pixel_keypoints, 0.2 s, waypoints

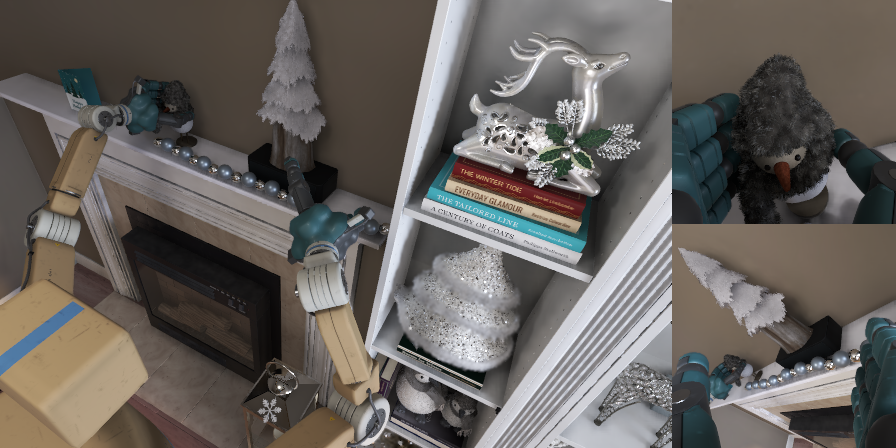R -34 -55 915, -5 -60 80, 58 63 51, 156, tips 0 -96 181, 43 93 184, 14 93 184, -14 93 184, -43 93 184. L -524 -379 1378, 48 -35 81, 79 57 -23, 88, tips 0 60 180, 43 -54 184, 14 -54 184, -14 -54 184, -43 -54 184. Camera 2107, 8 -75 -66

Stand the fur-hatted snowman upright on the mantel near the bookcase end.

R484511500457418501507499500t500500500i500500500m500500500r500500500l500499500 L307332501349336501328313500t500496500i500501500m500500500r500501500l500500500
